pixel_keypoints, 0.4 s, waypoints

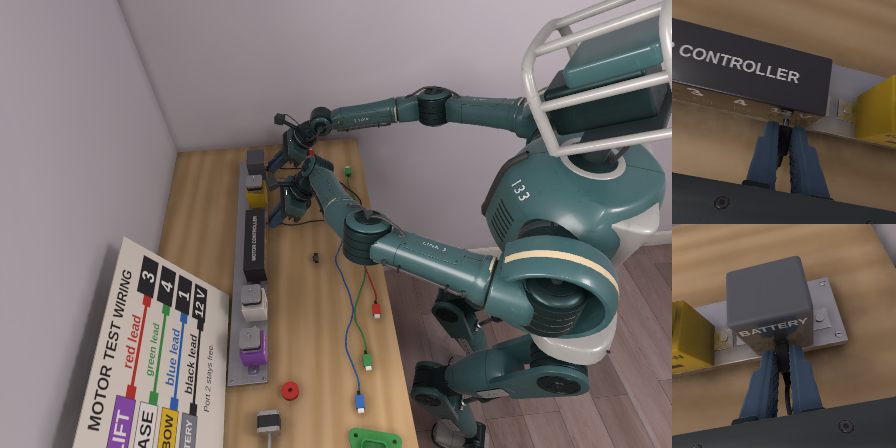R -185 -171 1300, -69 51 51, -10 -77 63, 12. L -164 -10 1167, -58 56 59, -10 -77 63, 12. Base. Camera 936, -2 -64 -77

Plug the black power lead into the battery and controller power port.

R463375499437416502437408496 L455449492436488495436497501 B500500500
